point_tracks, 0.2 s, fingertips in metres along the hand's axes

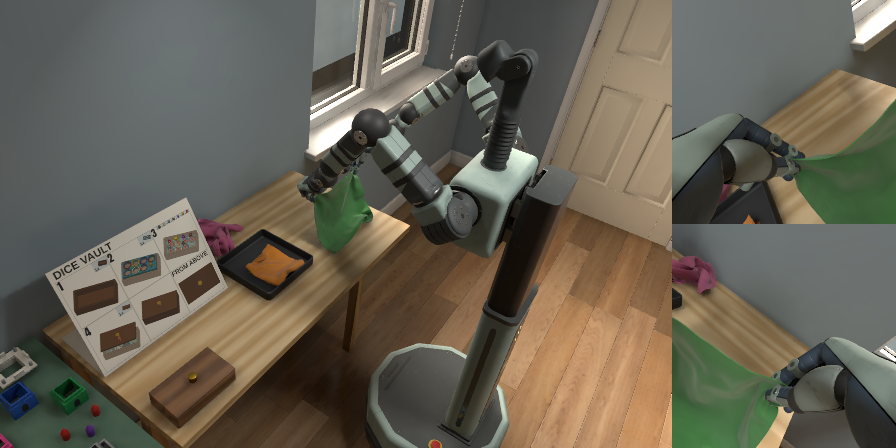R 61 -185 1889, -26 91 32, -85 -37 37, 0, tips 12 36 105, 19 42 105, 2 40 106, -10 38 102. L -71 -86 1746, 14 58 80, 78 44 -45, 0, tips 12 -40 104, 22 -43 106, 2 -39 105, -8 -36 47. Base. Camera 1194, 8 -78 -62
0: (362.2, 136.0, 1.850)
1: (355.1, 170.4, 1.885)
2: (350.1, 168.4, 1.893)
3 thumb: (0.012, 0.036, 0.105)
4 index: (0.019, 0.042, 0.105)
5 middle: (0.002, 0.040, 0.106)
6 ring: (-0.010, 0.038, 0.102)
10: (306.0, 171.3, 1.650)
11: (315.2, 197.4, 1.741)
12: (310.4, 194.8, 1.750)
13 thumb: (0.012, -0.040, 0.104)
14 index: (0.022, -0.043, 0.106)
15 middle: (0.002, -0.039, 0.105)
16 ring: (-0.008, -0.036, 0.047)
base: (0.000, 0.000, 0.000)

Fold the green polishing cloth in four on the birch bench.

0: (365.8, 133.8, 1.837)
1: (358.6, 168.4, 1.872)
2: (353.6, 166.5, 1.880)
3 thumb: (0.014, 0.052, 0.098)
4 index: (0.017, 0.033, 0.102)
5 middle: (0.004, 0.034, 0.103)
6 ring: (-0.010, 0.039, 0.102)
10: (309.6, 169.4, 1.635)
11: (318.7, 195.9, 1.726)
12: (313.9, 193.3, 1.735)
13 thumb: (0.014, -0.055, 0.099)
14 index: (0.017, -0.032, 0.102)
15 middle: (0.004, -0.033, 0.101)
16 ring: (-0.008, -0.035, 0.048)
